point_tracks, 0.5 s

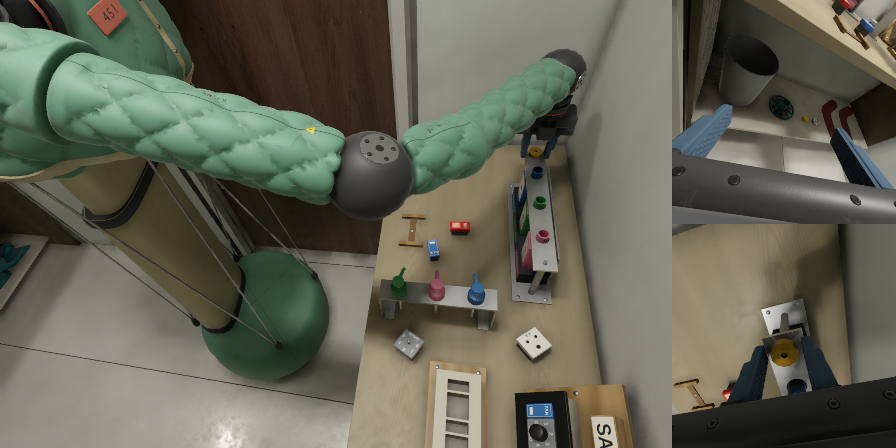R 459 -166 958, 16 57 80, 96 9 -26, 38. L -13 -120 1259, 81 58 -4, -43 55 -71, 110. Base. Camera 1693, -17 -57 -80
0: (547.2, 109.5, 0.862)
1: (520.7, 150.3, 0.965)
2: (548.2, 151.4, 0.951)
10: (298.6, 160.4, 1.264)
11: (320.9, 194.2, 1.213)
12: (339.8, 173.3, 1.305)
base: (0.000, 0.000, 0.000)

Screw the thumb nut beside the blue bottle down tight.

0: (547.3, 109.3, 0.861)
1: (528.1, 158.4, 0.948)
2: (541.2, 143.1, 0.967)
10: (298.7, 160.4, 1.264)
11: (320.9, 194.2, 1.213)
12: (339.8, 173.3, 1.306)
